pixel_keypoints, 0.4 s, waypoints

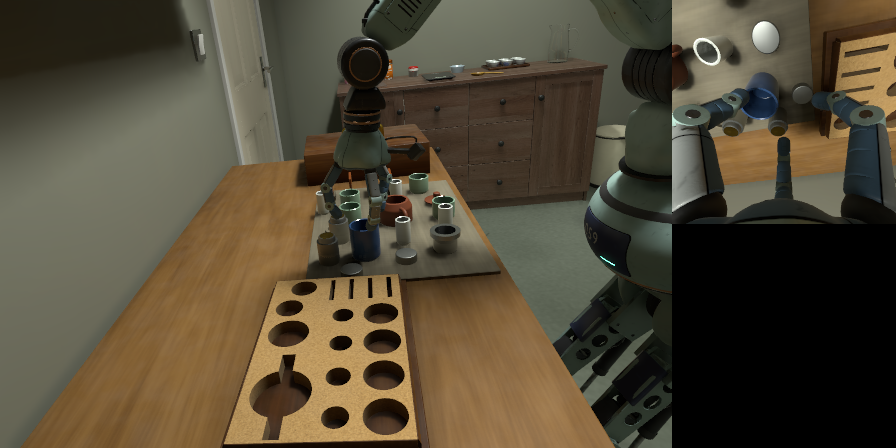R 45 -19 812, 2 91 41, -68 31 -66, 76, tips 0 -52 147, 38 22 146, -37 21 146. Base. Camera 437, -11 -90 -41

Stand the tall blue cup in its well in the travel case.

R522387547538472536510492555t500509500i499499501m500500501 B500500500
